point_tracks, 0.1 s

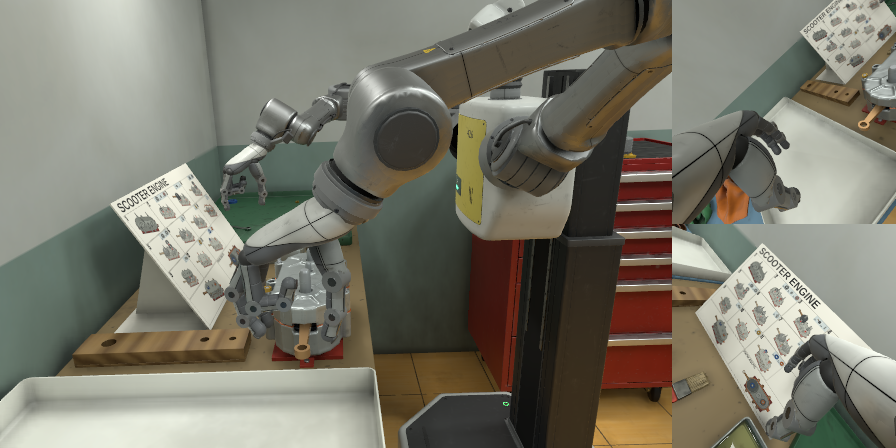R -231 -54 1184, 4 96 28, -91 15 -38, 50, tips 11 6 134, 16 96 135, 7 47 80, -10 44 71. L -43 104 487, 4 95 30, 96 4 -26, 58, tips 13 -14 134, 26 -88 135, 7 -88 135, -11 -44 71. Base. Camera 1243, -4 -95 -30
0: (239.0, 154.3, 1.150)
1: (257.1, 199.9, 1.197)
2: (230.1, 203.6, 1.171)
3: (0.011, 0.006, 0.134)
4: (0.016, 0.096, 0.135)
5: (0.007, 0.047, 0.080)
6: (-0.010, 0.044, 0.071)
10: (286.3, 211.6, 0.451)
11: (330.3, 326.2, 0.477)
12: (259.5, 318.8, 0.497)
13: (0.013, -0.014, 0.134)
14: (0.026, -0.088, 0.135)
15: (0.007, -0.088, 0.135)
16: (-0.011, -0.044, 0.071)
base: (0.000, 0.000, 0.000)

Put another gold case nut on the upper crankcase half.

0: (241.2, 150.9, 1.203)
1: (258.7, 195.1, 1.246)
2: (232.3, 197.5, 1.230)
3: (0.012, 0.006, 0.134)
6: (-0.011, 0.044, 0.070)
10: (286.3, 211.2, 0.452)
11: (330.5, 325.7, 0.477)
12: (259.3, 318.4, 0.498)
13: (0.013, -0.013, 0.133)
15: (0.007, -0.089, 0.135)
